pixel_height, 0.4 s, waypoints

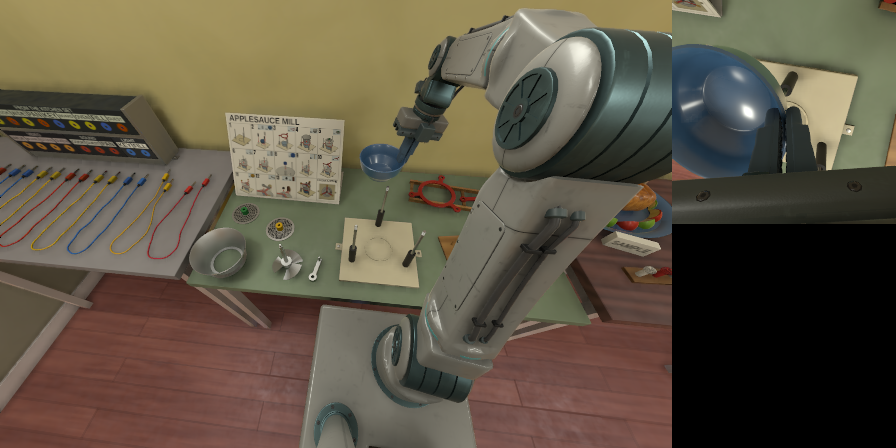R 182 387 503, -20 98 -2, 98 20 9, 3. Base. Camera 651, 0 81 59, 100 0 0

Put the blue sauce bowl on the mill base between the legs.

R409186247499470500497 B500500500
